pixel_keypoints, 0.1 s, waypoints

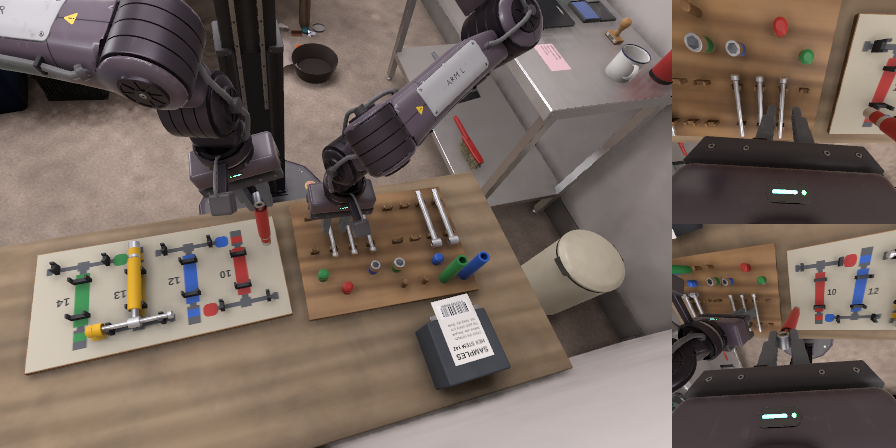R -120 -37 578, 12 42 90, -97 25 1, 17. L -4 5 726, -12 50 86, -97 11 -20, 22. Base. Camera 1522, 11 -48 -87

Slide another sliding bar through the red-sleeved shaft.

R393395500429459500417464500 L503457516485508516506504515 B500500500
